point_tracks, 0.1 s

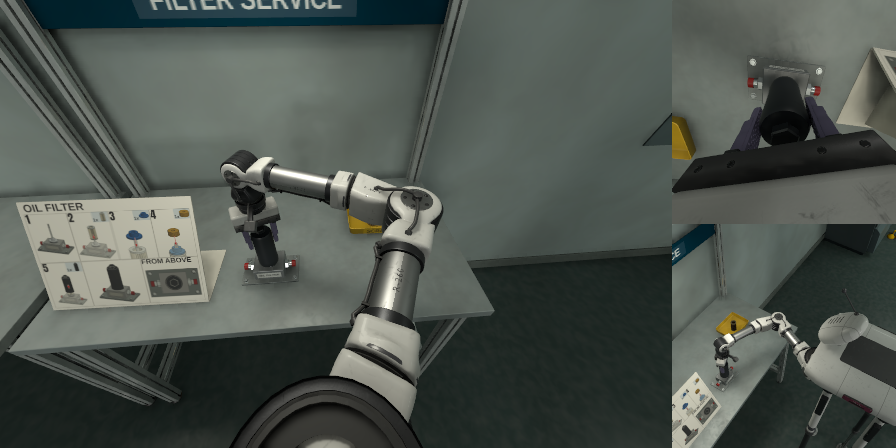R -200 45 690, 1 72 69, -90 30 -30, 58. Base. Head -5 44. Camera 659, 0 -71 -70
0: (251.9, 205.8, 0.607)
1: (275.9, 234.9, 0.702)
2: (247.9, 243.9, 0.678)
base: (0.000, 0.000, 0.000)
head: (-0.088, 0.775)

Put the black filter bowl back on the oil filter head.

0: (251.0, 205.7, 0.609)
1: (273.7, 239.7, 0.690)
2: (249.6, 238.5, 0.694)
head: (-0.086, 0.774)
